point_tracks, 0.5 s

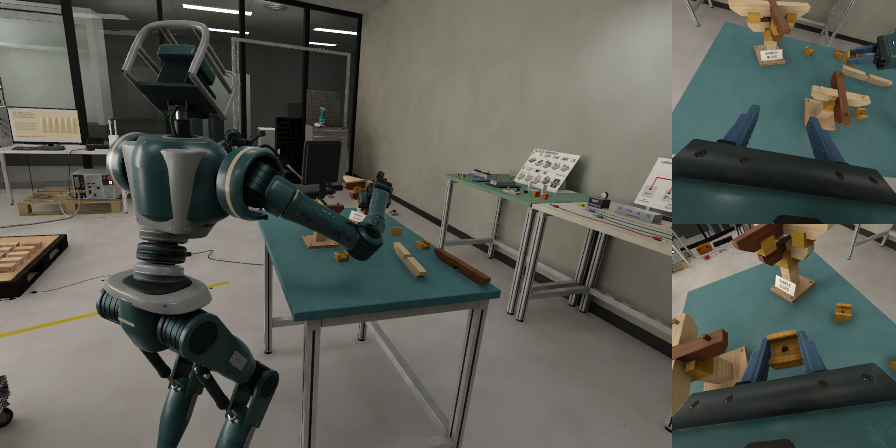R 124 -60 1474, -12 26 96, 99 1 12, 38. L -242 -212 1558, 73 57 38, 25 30 -92, 66. Base. Camera 1325, 5 -95 -30
0: (374.5, 197.0, 1.359)
1: (360.2, 207.1, 1.471)
2: (375.0, 207.4, 1.478)
10: (250.6, 151.2, 1.512)
11: (276.0, 172.2, 1.519)
12: (273.7, 168.4, 1.598)
base: (0.000, 0.000, 0.000)

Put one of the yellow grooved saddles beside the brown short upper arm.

0: (352.5, 185.7, 1.335)
1: (342.6, 197.1, 1.446)
2: (347.8, 197.1, 1.450)
10: (250.6, 151.3, 1.512)
11: (276.0, 172.3, 1.519)
12: (273.7, 168.5, 1.598)
